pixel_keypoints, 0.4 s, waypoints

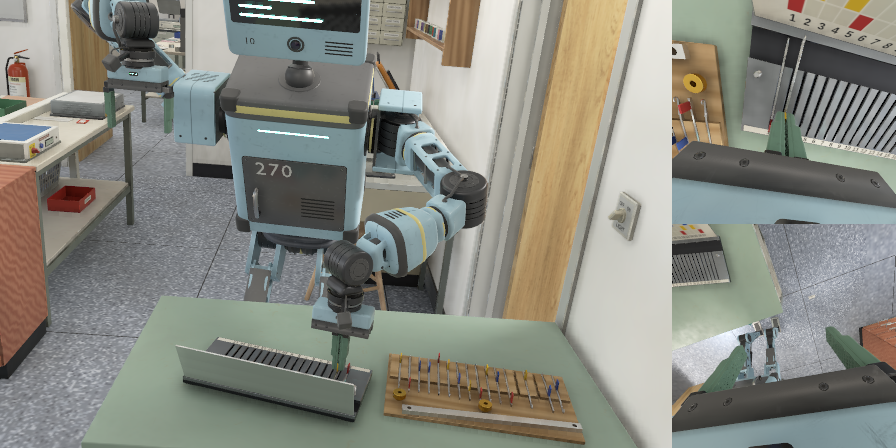R -410 -208 1334, -8 93 35, -99 -11 7, 110. L 6 268 1238, -8 95 31, -96 -16 21, 2. Base. Camera 1477, 8 -93 -35

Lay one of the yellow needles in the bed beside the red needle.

R303263500 L508627507499709505506711506
